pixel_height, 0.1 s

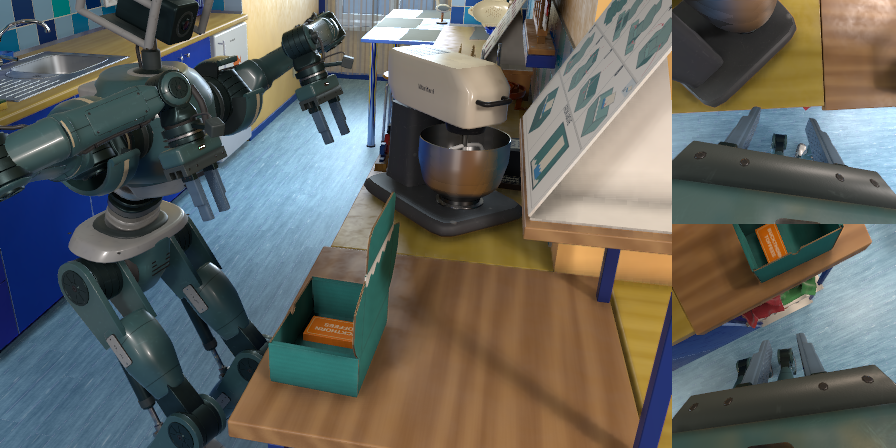R -203 475 1071, 33 93 -17, -45 0 -89, 35. L 4 459 1444, 38 90 -20, -47 0 -88, 64. Base. Camera 658, 0 42 91, 100 -1 0

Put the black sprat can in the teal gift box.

R213208182500500500500 L335133199500500500500 B499506500
